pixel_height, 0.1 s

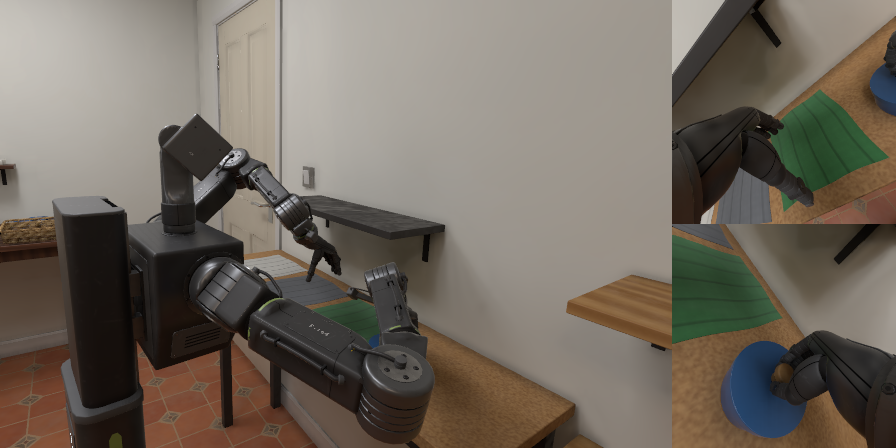R 150 448 841, 1 100 2, 55 -2 84, 13, tips 13 26 104, 17 53 106, 3 52 104, -10 48 102, -23 49 92. L -21 348 995, 0 100 0, -77 0 -64, 81, tips 13 10 103, 18 -89 104, 3 -90 105, -11 -90 102, -24 -88 86. Base. Camera 519, 1 20 98, 100 -3 0

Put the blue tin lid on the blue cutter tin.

R393341064500500500487t502510497i500491497m501497499r500500500l500500500 L323274171500500500500 B500500500
